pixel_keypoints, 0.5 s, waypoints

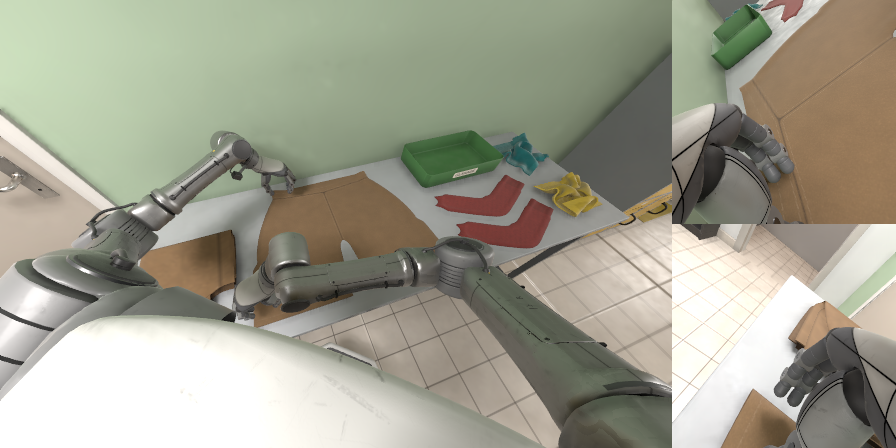R -189 220 582, 1 58 82, -95 25 -17, 46, tips 14 20 134, 25 82 135, 6 82 135, -11 83 131. L -203 -121 819, 0 58 81, -95 25 -18, 46, tips 13 -20 134, 25 -81 135, 6 -82 135, -11 -82 131. Base. Head 20 54. Camera 1455, 0 -58 -82

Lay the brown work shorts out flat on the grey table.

R417608549440624540419634541t500500500i500500500m500500500r500500500 L438421534438460532453455530t500500500i500499500m500500500r500500500 B500500500
